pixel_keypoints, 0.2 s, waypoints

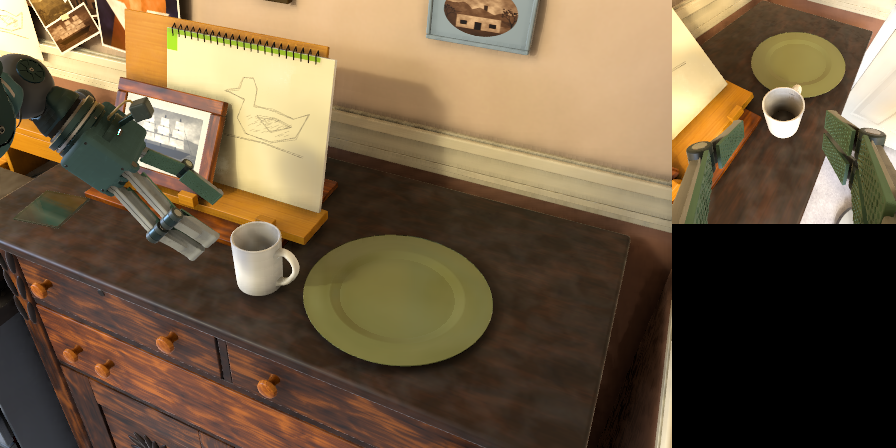R -201 -12 952, 71 56 43, 2 60 -80, 114. Camera 1638, 0 -80 -60

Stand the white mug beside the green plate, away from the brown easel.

R344458534410486532402565535
